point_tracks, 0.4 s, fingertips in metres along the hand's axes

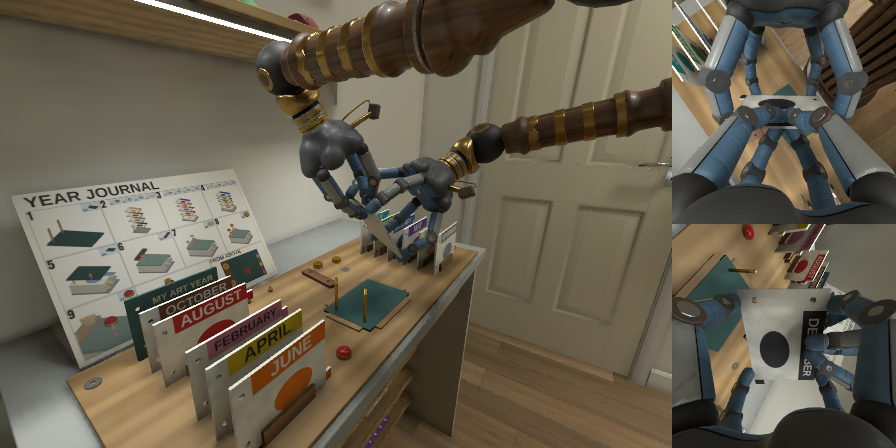R 84 -4 633, -81 59 -6, -56 -75 35, 149, tips 0 -85 179, 83 2 179, 2 83 179, -83 -2 179. L 54 -35 613, 50 77 40, 78 -21 -59, 7, tips 0 12 180, 13 1 179, -2 -14 179, -14 -1 180. Base. Camera 1168, -1 -95 -30
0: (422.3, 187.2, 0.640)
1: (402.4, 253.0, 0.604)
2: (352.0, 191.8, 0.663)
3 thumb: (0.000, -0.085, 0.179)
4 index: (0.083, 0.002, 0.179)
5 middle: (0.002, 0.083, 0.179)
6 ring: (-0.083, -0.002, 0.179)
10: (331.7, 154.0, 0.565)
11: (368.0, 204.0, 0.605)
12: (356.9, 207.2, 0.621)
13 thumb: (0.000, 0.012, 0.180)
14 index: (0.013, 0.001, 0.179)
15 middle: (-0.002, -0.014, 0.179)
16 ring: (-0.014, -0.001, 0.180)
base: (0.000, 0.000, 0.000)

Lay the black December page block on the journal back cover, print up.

0: (422.6, 187.9, 0.641)
1: (400.4, 250.9, 0.607)
2: (354.4, 195.0, 0.661)
3 thumb: (0.000, -0.079, 0.180)
4 index: (0.071, -0.003, 0.179)
5 middle: (-0.002, 0.071, 0.179)
6 ring: (-0.071, 0.003, 0.179)
10: (322.7, 127.7, 0.532)
11: (352.6, 190.3, 0.563)
12: (336.9, 192.2, 0.586)
13 thumb: (0.000, 0.019, 0.179)
14 index: (0.018, 0.001, 0.179)
15 middle: (-0.001, -0.020, 0.179)
16 ring: (-0.020, -0.001, 0.179)
